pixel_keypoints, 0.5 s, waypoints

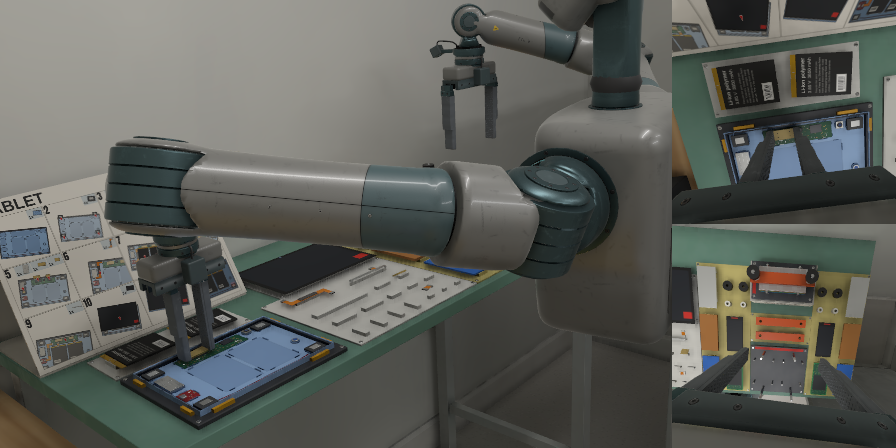R 306 -195 1733, 8 95 29, 76 -25 60, 128. L -225 197 1224, 10 94 32, 70 -29 65, 35. Base. Camera 548, -8 -95 -29

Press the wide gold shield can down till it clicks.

R632292500 L348574501377666504341691496 B500500500
